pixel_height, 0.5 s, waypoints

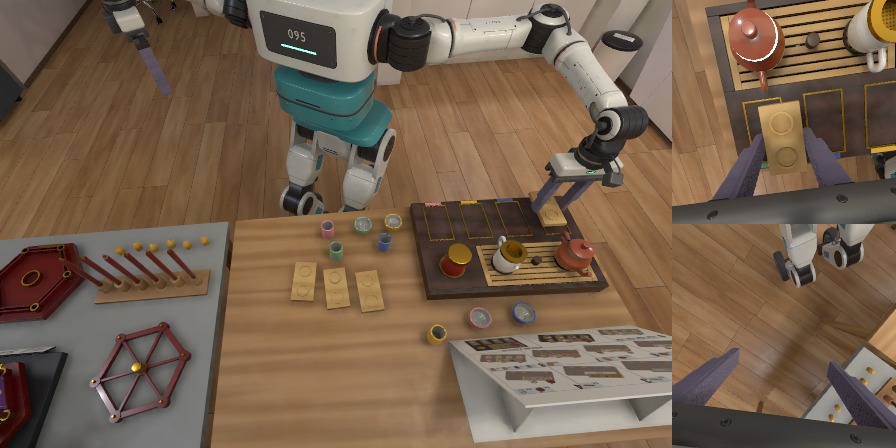R -475 483 790, 0 100 0, 52 0 -86, 128. L 520 690 502, -1 100 0, -100 -1 -5, 55. Base. Camera 783, -3 83 55, 100 3 0

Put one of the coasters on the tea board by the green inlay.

R158075301 L555210069499501499490 B500500500
